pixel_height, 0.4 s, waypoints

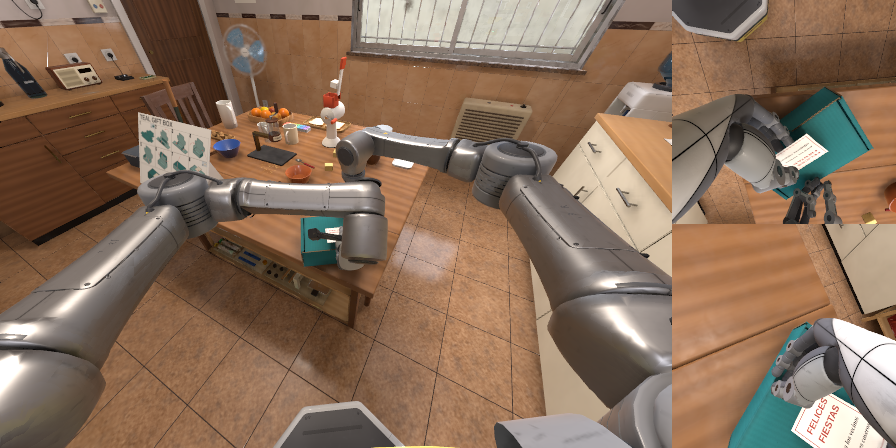R 15 498 565, -58 82 0, 81 57 8, 5, tips 17 40 134, 26 61 135, 7 60 135, -11 43 71. L 17 454 406, -9 32 94, -3 -95 32, 28, tips 15 -29 134, 25 -72 136, 7 -74 136, -11 -43 71. Base. Head -5 44. Camera 591, 0 70 71, 100 0 0

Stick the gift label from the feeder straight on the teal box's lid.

R340208103500500499514t499494500i500506500m500515502r500500500 L325240144516517512499t500500500i500500499m500501500r500500500 B500500500
